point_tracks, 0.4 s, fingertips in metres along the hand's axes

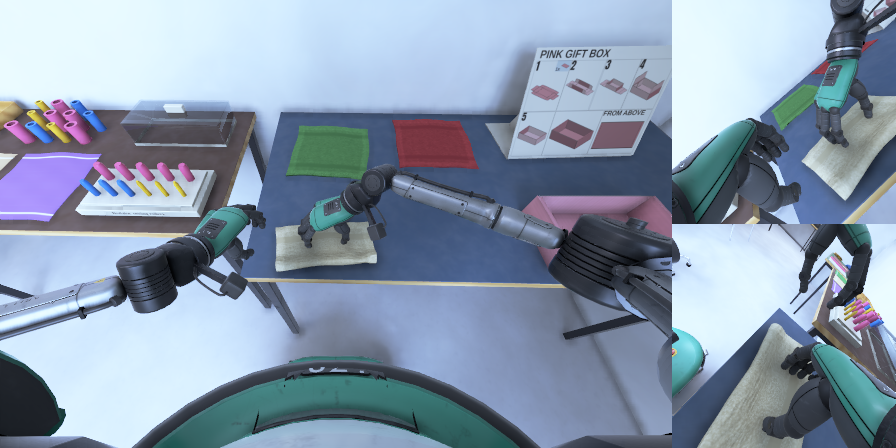R -23 42 623, -2 56 83, -100 5 -6, 70, tips 15 4 125, 21 89 126, 4 90 125, -12 90 122, -27 88 110. L -171 29 528, 14 27 95, -25 94 -23, 45, tips 15 -17 124, 21 -77 125, 4 -77 125, -13 -77 122, -27 -79 109. Base. Head 0 52. Camera 567, 0 -56 -83
0: (324.9, 210.8, 0.523)
1: (343.7, 239.4, 0.625)
2: (307.1, 241.2, 0.620)
3 thumb: (0.015, 0.004, 0.125)
4 index: (0.021, 0.089, 0.126)
5 middle: (0.004, 0.090, 0.125)
6 ring: (-0.012, 0.090, 0.122)
7 little: (-0.027, 0.088, 0.110)
10: (220.6, 220.7, 0.414)
11: (248.1, 251.8, 0.520)
12: (258.1, 222.1, 0.536)
13 thumb: (0.015, -0.017, 0.124)
14 index: (0.021, -0.077, 0.125)
15 middle: (0.004, -0.077, 0.125)
16 ring: (-0.013, -0.077, 0.122)
17 little: (-0.027, -0.079, 0.109)
base: (0.000, 0.000, 0.000)
head: (-0.001, 0.906)

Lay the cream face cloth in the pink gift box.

0: (324.8, 212.1, 0.527)
1: (343.6, 240.2, 0.628)
2: (307.5, 242.0, 0.624)
3 thumb: (0.015, 0.005, 0.125)
4 index: (0.021, 0.090, 0.126)
5 middle: (0.004, 0.088, 0.125)
6 ring: (-0.012, 0.088, 0.122)
7 little: (-0.028, 0.090, 0.109)
10: (220.7, 220.7, 0.414)
11: (248.2, 251.8, 0.520)
12: (258.2, 222.2, 0.535)
16 ring: (-0.013, -0.077, 0.121)
